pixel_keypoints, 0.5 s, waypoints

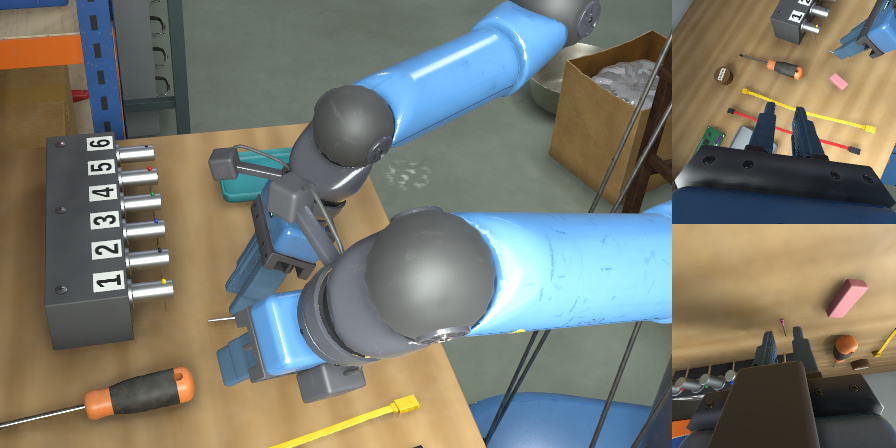R -95 73 992, -50 73 46, 20 62 -76, 24. L -63 104 729, -53 33 78, 81 -9 58, 24. Camera 710, 4 -78 -62

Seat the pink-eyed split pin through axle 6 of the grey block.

R462490508406601504410633512
